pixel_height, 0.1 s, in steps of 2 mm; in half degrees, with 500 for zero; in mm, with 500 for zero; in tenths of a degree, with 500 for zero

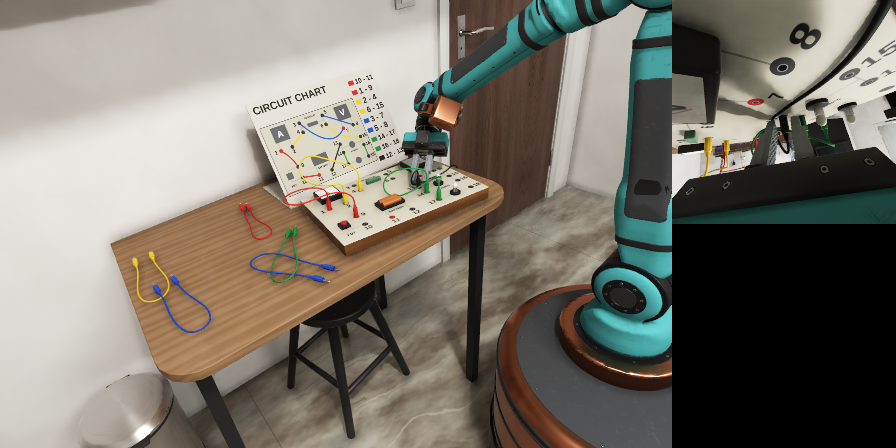R 144 483 954, -31 64 -70, 91 -1 -41, 20. Base. Camera 1298, -8 52 85, 99 15 0

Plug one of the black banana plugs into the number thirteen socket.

R419172413500500500505 B500500500
